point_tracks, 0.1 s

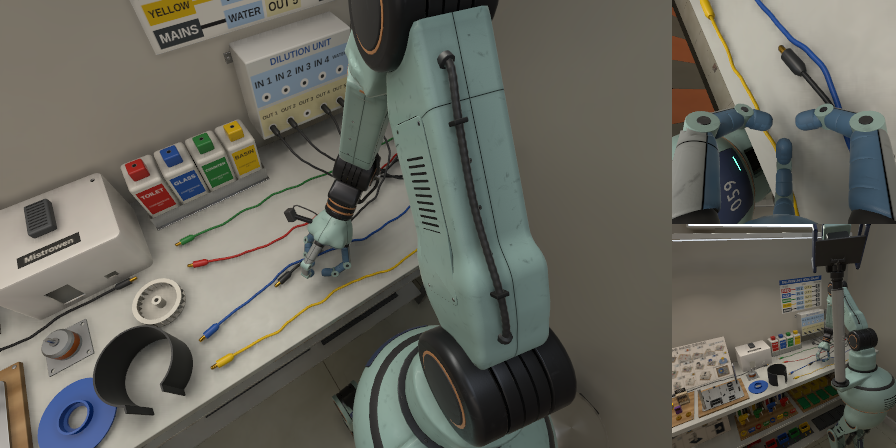R -47 106 716, -34 85 40, 45 -22 86, 27, tips 0 -22 133, 19 11 133, -19 11 133. Base. Head -32 58. Camera 695, 0 -53 -85
0: (332.0, 224.9, 0.668)
1: (307.9, 274.9, 0.695)
2: (318.8, 267.4, 0.736)
3: (0.000, -0.022, 0.133)
4: (0.019, 0.011, 0.133)
5: (-0.019, 0.011, 0.133)
base: (0.000, 0.000, 0.000)
head: (-0.557, 1.011)

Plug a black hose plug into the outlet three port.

0: (331.3, 224.6, 0.668)
1: (306.9, 274.4, 0.696)
2: (317.9, 267.0, 0.737)
4: (0.019, 0.011, 0.132)
